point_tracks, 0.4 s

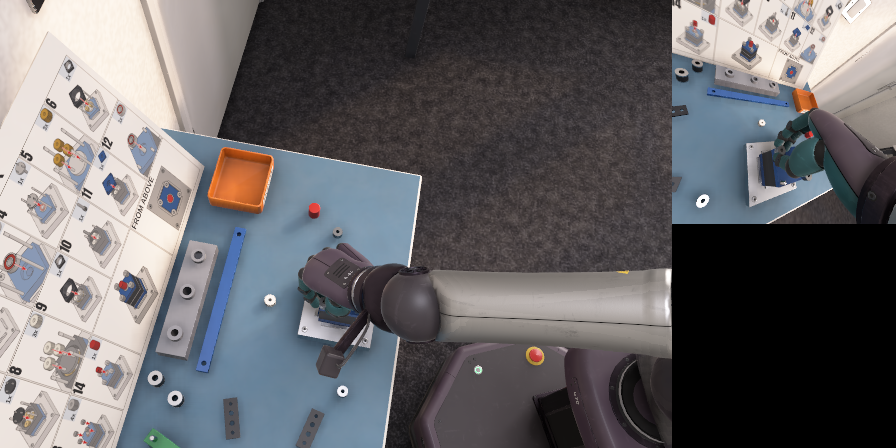R -16 108 853, -4 42 90, -72 -65 27, 7, tips 16 35 124, 24 57 125, 7 58 126, -10 40 59, -21 40 53. Base. Camera 925, 6 -42 -91
0: (326.4, 270.3, 0.745)
1: (330.7, 307.8, 0.849)
2: (316.8, 294.5, 0.857)
3: (0.016, 0.035, 0.124)
4: (0.024, 0.057, 0.125)
5: (0.007, 0.058, 0.126)
6: (-0.010, 0.040, 0.059)
7: (-0.021, 0.040, 0.053)
base: (0.000, 0.000, 0.000)

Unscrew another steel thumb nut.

0: (327.6, 269.7, 0.745)
1: (331.5, 301.8, 0.853)
2: (317.4, 298.8, 0.854)
3: (0.016, 0.044, 0.122)
4: (0.023, 0.052, 0.123)
5: (0.007, 0.054, 0.124)
6: (-0.010, 0.041, 0.057)
7: (-0.021, 0.040, 0.052)
